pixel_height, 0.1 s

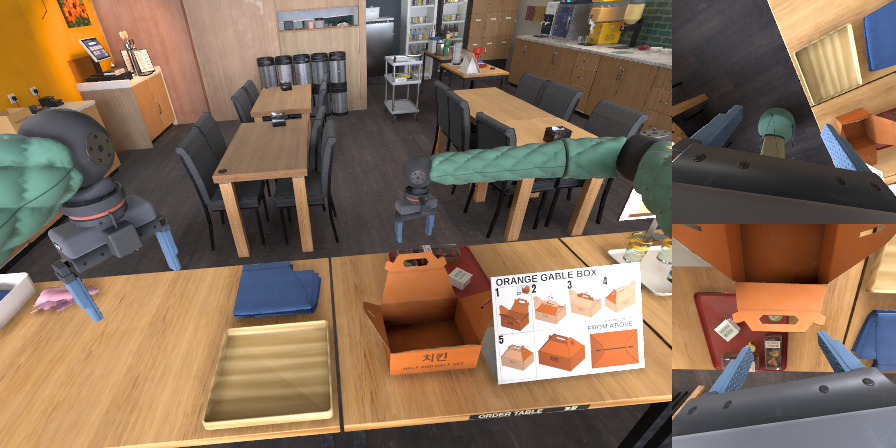R 199 621 871, 0 100 -1, -95 0 -31, 90. L -312 335 377, 0 100 0, 58 0 82, 110. Base. Camera 930, -3 55 84, 100 6 0

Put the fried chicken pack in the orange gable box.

R412237268500511499500 L136284596 B500500500
